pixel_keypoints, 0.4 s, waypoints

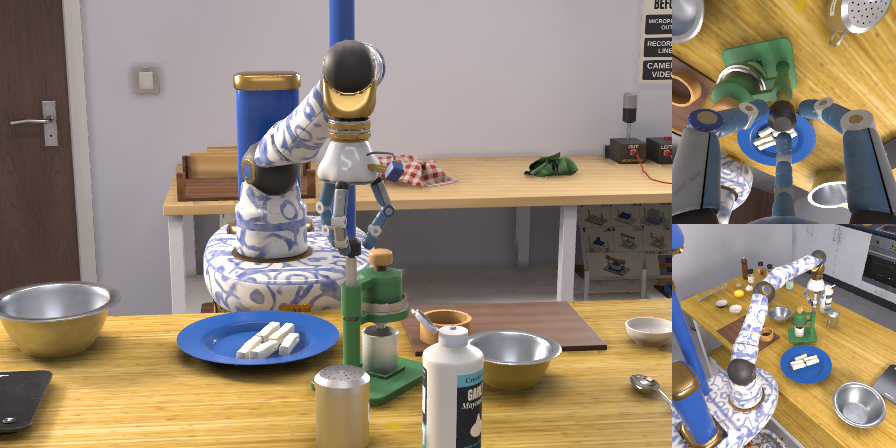R 20 25 1598, 0 97 24, -97 6 -22, 37, tips 0 -27 146, 22 13 146, -23 13 146. Base. Camera 641, -1 -97 -24

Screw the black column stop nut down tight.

R512402501521517513504532487t500500499i500500500m500500500 B500500500
